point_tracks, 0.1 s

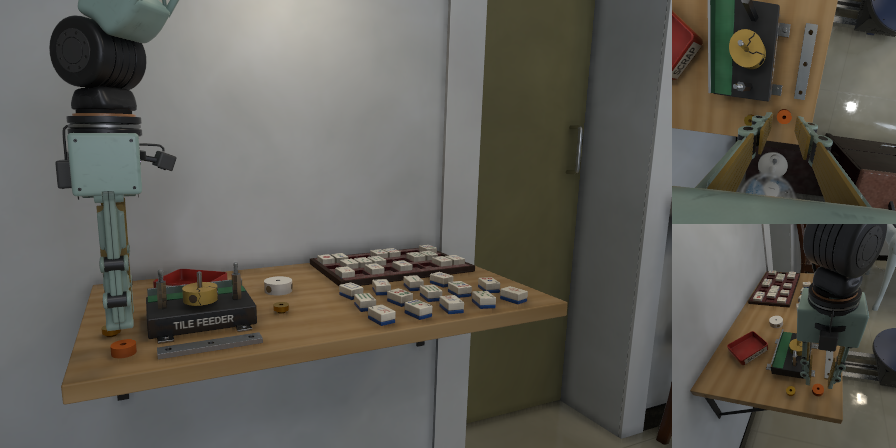R -307 115 698, 0 98 18, 37 17 -91, 46. Camera 312, 0 -98 -18
0: (112.1, 220.8, 0.676)
1: (119.5, 296.8, 0.728)
2: (117.9, 311.8, 0.668)

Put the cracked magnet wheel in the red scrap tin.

0: (111.7, 183.4, 0.670)
1: (120.1, 261.0, 0.733)
2: (117.9, 276.9, 0.652)
